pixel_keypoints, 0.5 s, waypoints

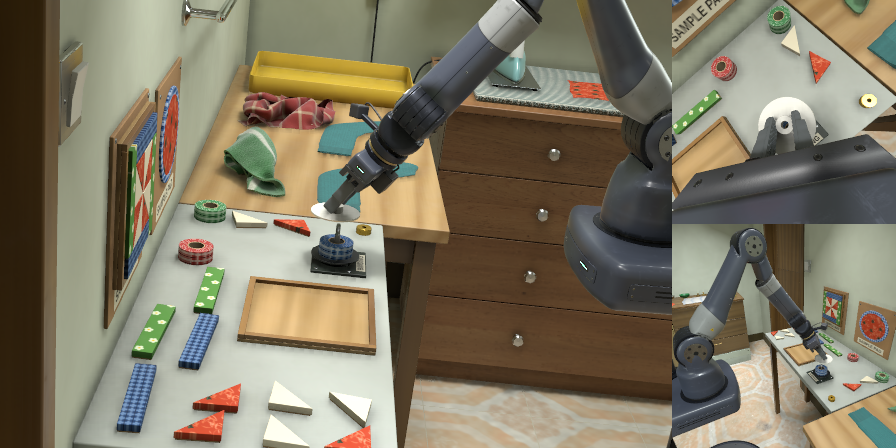R 1 -37 1783, -59 62 52, 44 -29 85, 23. Base. Camera 736, 11 -92 -37

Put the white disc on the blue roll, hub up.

R547410503501480509506476498 B500500500
